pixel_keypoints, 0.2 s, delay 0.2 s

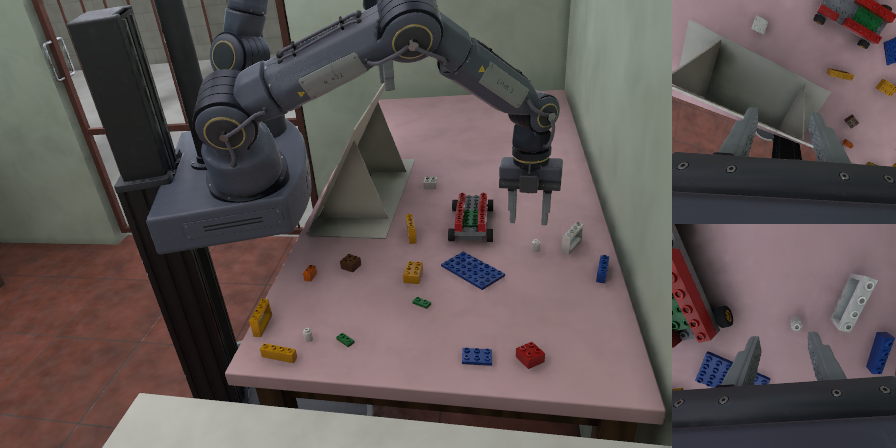R 385 -14 1119, 14 85 50, 92 7 -37, 49. L 113 -316 1236, 14 86 50, 10 49 -87, 53. Base. Camera 1417, -14 -85 -50

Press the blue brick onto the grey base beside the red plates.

R744439441709517455768529433 L544200498553291498547277499 B500500500
